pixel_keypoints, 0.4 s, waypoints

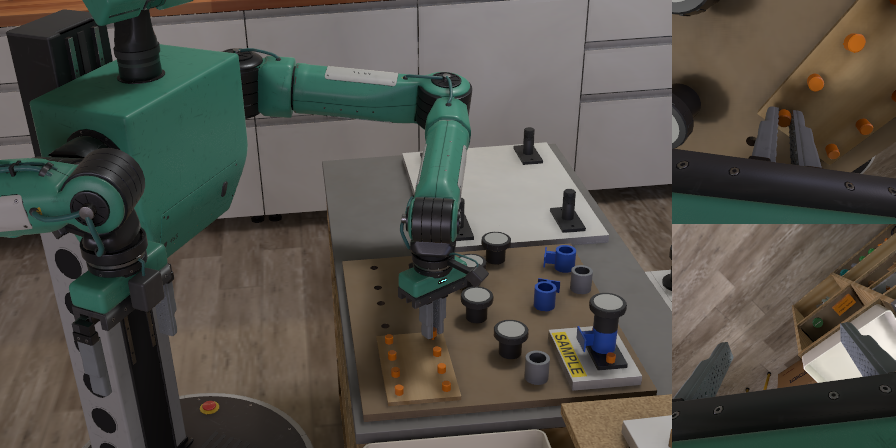R -229 147 1027, 5 87 48, 46 -45 77, 110. L 164 176 1525, 5 88 48, -83 30 -48, 13. Base. Camera 942, -5 -87 -48

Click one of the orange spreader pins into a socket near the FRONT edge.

R283557500263740500334645500 L595495503590591505599585501 B500500500
